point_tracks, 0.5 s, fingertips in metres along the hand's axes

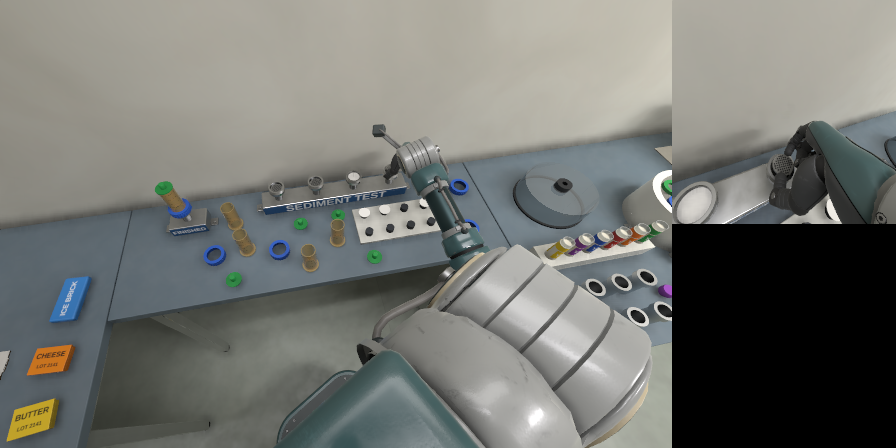R 159 -157 833, -29 34 89, 54 -71 45, 15, tips 17 25 107, 17 67 108, 6 44 68, -10 41 60, -21 41 55. Base. Head -38 58. Camera 709, 0 -53 -85
0: (412.9, 143.7, 0.725)
1: (387.8, 172.0, 0.825)
2: (393.4, 164.3, 0.840)
3 thumb: (0.017, 0.025, 0.107)
4 index: (0.017, 0.067, 0.108)
5 middle: (0.006, 0.044, 0.068)
6 ring: (-0.010, 0.041, 0.060)
7 little: (-0.021, 0.041, 0.055)
base: (0.000, 0.000, 0.000)
head: (-0.669, 1.004)

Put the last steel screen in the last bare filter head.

0: (412.2, 145.6, 0.730)
1: (387.6, 173.2, 0.830)
2: (392.7, 166.1, 0.845)
3 thumb: (0.017, 0.026, 0.106)
4 index: (0.018, 0.063, 0.107)
5 middle: (0.006, 0.043, 0.067)
7 little: (-0.021, 0.040, 0.054)
